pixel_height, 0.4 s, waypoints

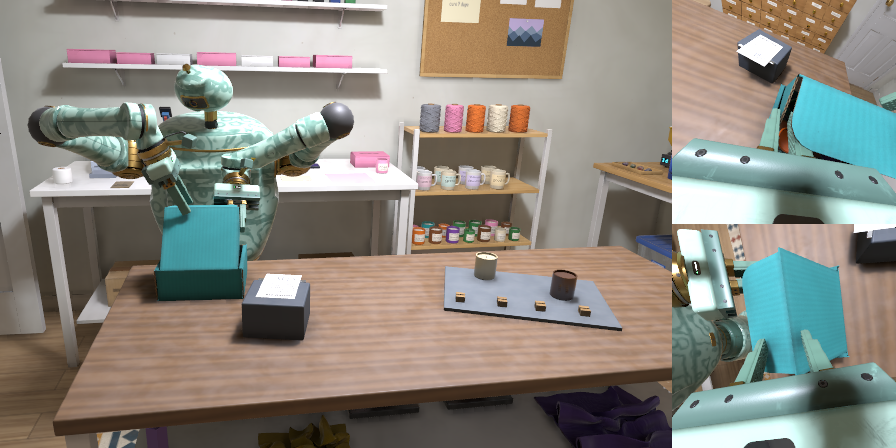R -337 336 1149, 38 91 17, 18 11 -98, 47. L -226 396 1176, 15 51 -84, -97 -8 -22, 13. Base. Camera 528, 1 31 95, 100 -2 0

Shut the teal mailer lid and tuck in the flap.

R185205187499501500499 L237215149500500501501 B500500500
